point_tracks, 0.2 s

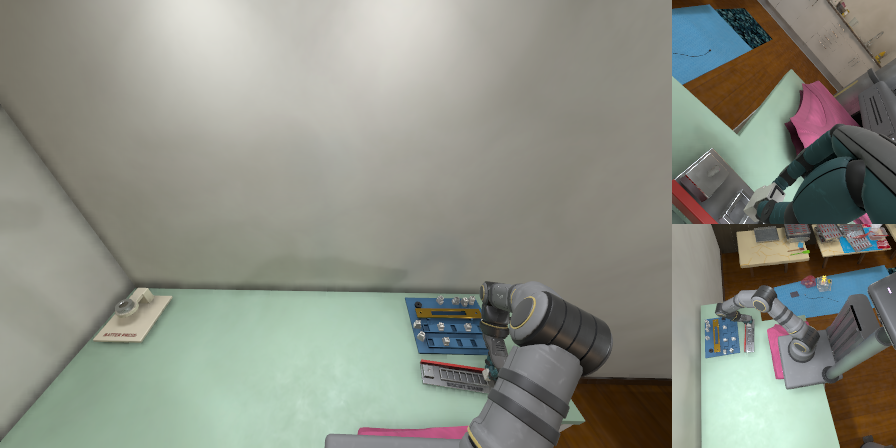R 418 401 651, -2 82 57, -13 57 -81, 4, tips 14 28 104, 13 51 105, 6 38 52. Base. Camera 1575, 0 -81 -58
0: (507.9, 347.7, 0.582)
1: (487.1, 366.2, 0.660)
2: (490.6, 375.5, 0.641)
3: (0.014, 0.028, 0.104)
4: (0.013, 0.051, 0.105)
5: (0.006, 0.038, 0.052)
base: (0.000, 0.000, 0.000)

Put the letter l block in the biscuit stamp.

0: (506.6, 348.9, 0.585)
1: (486.3, 367.8, 0.662)
2: (489.2, 375.7, 0.645)
3: (0.015, 0.038, 0.101)
4: (0.015, 0.041, 0.102)
